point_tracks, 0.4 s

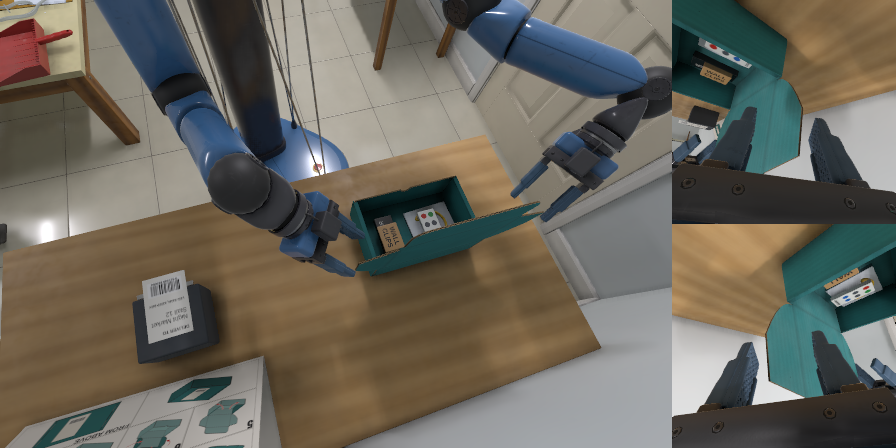R 23 47 550, 64 44 63, 26 -90 36, 57. L 360 -39 602, -53 72 46, 72 66 -20, 56. Base. Camera 699, 6 -35 -93
0: (297.6, 219.6, 0.474)
1: (342.9, 273.1, 0.536)
2: (354.2, 230.6, 0.564)
10: (589.0, 148.1, 0.547)
11: (549.1, 215.4, 0.594)
12: (514.2, 188.7, 0.609)
base: (0.000, 0.000, 0.000)

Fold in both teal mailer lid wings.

0: (297.1, 222.6, 0.472)
1: (344.0, 274.4, 0.535)
2: (353.7, 231.3, 0.563)
10: (588.9, 148.2, 0.547)
11: (549.0, 215.6, 0.594)
12: (514.1, 188.9, 0.609)
